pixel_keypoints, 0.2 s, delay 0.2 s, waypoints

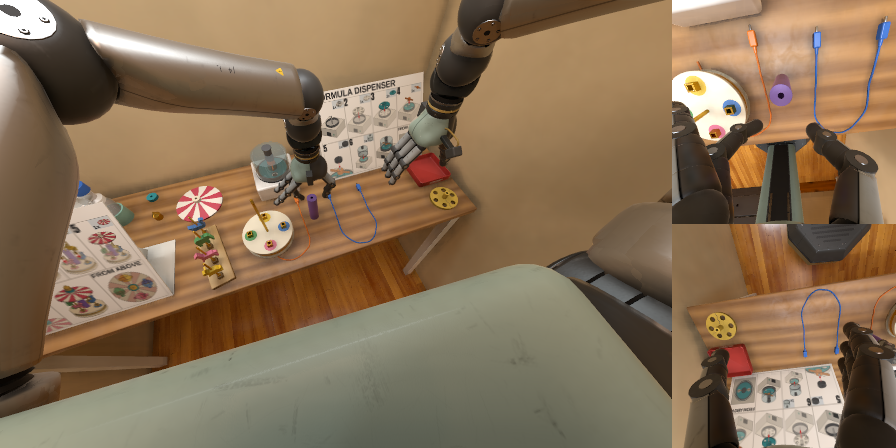R 200 -142 553, 0 52 86, -96 23 -14, 126, tips 0 -75 145, 23 74 147, 0 74 147, -23 74 147. L -67 -85 653, 0 52 85, 99 -11 6, 50, tips 0 35 145, 23 -102 130, 0 -32 147, -23 -102 130. Base. Camera 669, 0 -51 -86

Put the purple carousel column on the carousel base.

R598348499 L471409511489452510462457509t500500500i500498499m500499500r500498499 B500500500
